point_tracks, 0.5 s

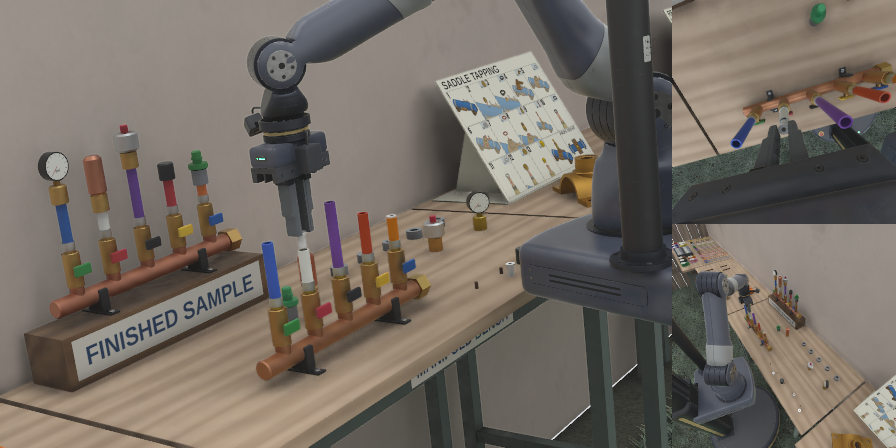R -50 2 1528, 13 96 24, 61 -27 74, 14. Base. Camera 562, -13 -96 -24
0: (286.4, 138.8, 1.499)
1: (290.8, 227.6, 1.515)
2: (306.7, 220.8, 1.541)
base: (0.000, 0.000, 0.000)

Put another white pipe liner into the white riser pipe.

0: (288.9, 150.0, 1.504)
1: (294.6, 237.8, 1.522)
2: (307.8, 232.0, 1.544)
